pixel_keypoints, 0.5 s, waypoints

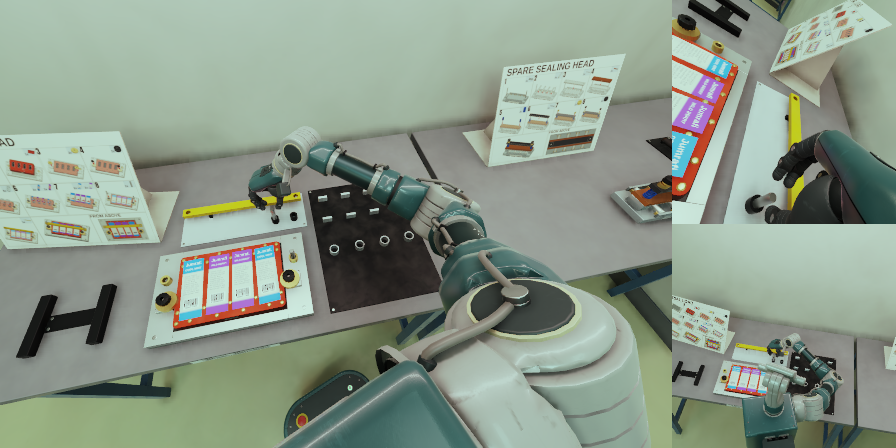R -179 -53 725, 0 56 83, -99 -10 7, 25, tips 15 27 125, 24 67 125, 7 67 125, -10 40 66, -21 39 59. Base. Head -30 56. Camera 1541, 0 -55 -83

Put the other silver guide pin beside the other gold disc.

R428438550446482544428479544t500499500i500500500m500500500r500499499l500501499 B500500500 E501499
